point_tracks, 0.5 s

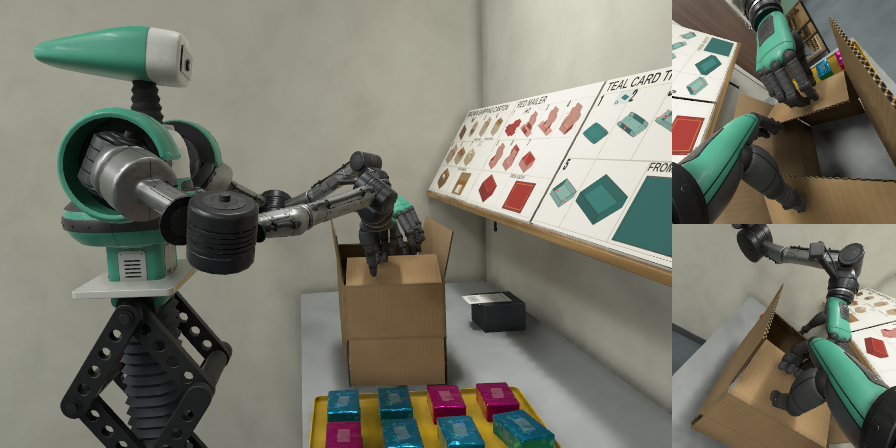R 77 84 1170, 10 92 39, 3 -40 92, 34, tips 15 22 124, 21 70 124, 4 71 125, -12 72 121, -27 73 110. L 135 54 1282, 19 96 18, -37 -10 93, 96, tips 11 15 121, 21 -106 124, 4 -107 125, -13 -107 122, -28 -105 102. Base. Camera 503, -6 -99 -14
0: (367.4, 209.9, 1.123)
1: (372.0, 268.9, 1.145)
2: (371.3, 257.2, 1.195)
3: (0.015, 0.022, 0.124)
4: (0.021, 0.070, 0.124)
5: (0.004, 0.071, 0.125)
6: (-0.012, 0.072, 0.121)
7: (-0.027, 0.073, 0.110)
10: (384.4, 195.6, 1.261)
11: (382.5, 243.3, 1.336)
12: (406.0, 250.1, 1.229)
13: (0.011, 0.015, 0.121)
14: (0.021, -0.106, 0.124)
15: (0.004, -0.107, 0.125)
16: (-0.013, -0.107, 0.122)
17: (-0.028, -0.105, 0.102)
base: (0.000, 0.000, 0.000)

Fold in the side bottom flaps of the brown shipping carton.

0: (367.5, 218.2, 1.133)
1: (372.4, 277.6, 1.149)
2: (371.6, 266.0, 1.201)
3: (0.015, 0.021, 0.125)
4: (0.021, 0.072, 0.126)
5: (0.004, 0.074, 0.125)
10: (386.3, 213.2, 1.254)
11: (384.1, 260.4, 1.328)
12: (407.9, 268.5, 1.221)
13: (0.021, 0.008, 0.123)
14: (0.022, -0.110, 0.123)
15: (0.004, -0.107, 0.126)
